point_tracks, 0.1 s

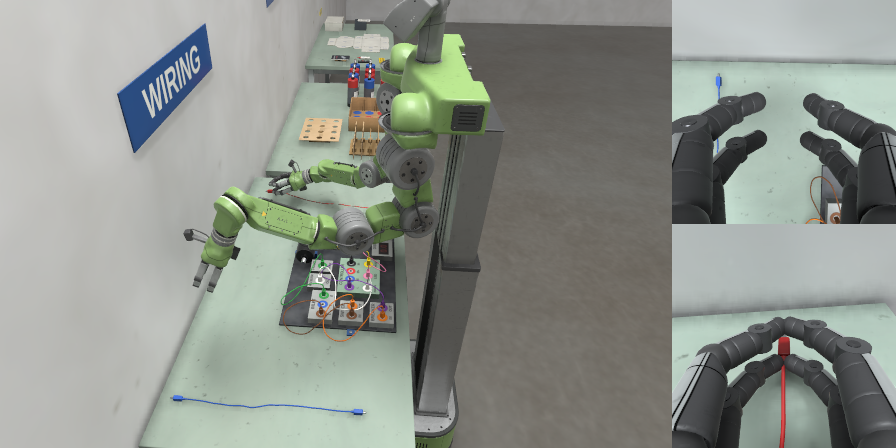R -264 -158 2008, -91 23 34, 15 -58 80, 0, tips 18 -4 146, 18 6 146, -18 7 147, -18 -8 147. L -333 142 1225, -40 72 57, 9 -59 81, 30, tips 18 23 147, 18 -23 147, -18 -23 147, -18 23 146. Base. Camera 1925, 0 -81 -59
0: (297.9, 178.4, 1.967)
1: (272.3, 187.1, 2.000)
2: (273.5, 184.7, 2.016)
3: (0.018, -0.004, 0.146)
4: (0.018, 0.006, 0.146)
5: (-0.018, 0.007, 0.147)
6: (-0.018, -0.008, 0.147)
10: (218.7, 245.8, 1.157)
11: (209.4, 271.4, 1.245)
12: (203.5, 284.4, 1.205)
13: (0.018, 0.023, 0.147)
14: (0.018, -0.023, 0.147)
15: (-0.018, -0.023, 0.147)
16: (-0.018, 0.023, 0.146)
base: (0.000, 0.000, 0.000)

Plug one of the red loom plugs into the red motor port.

0: (293.4, 174.5, 1.938)
1: (269.3, 187.6, 1.971)
2: (270.1, 185.2, 1.987)
3: (0.018, 0.014, 0.136)
4: (0.018, -0.022, 0.129)
5: (-0.018, -0.023, 0.129)
6: (-0.018, 0.022, 0.129)
10: (218.7, 245.9, 1.157)
11: (209.3, 271.4, 1.245)
12: (203.4, 284.5, 1.205)
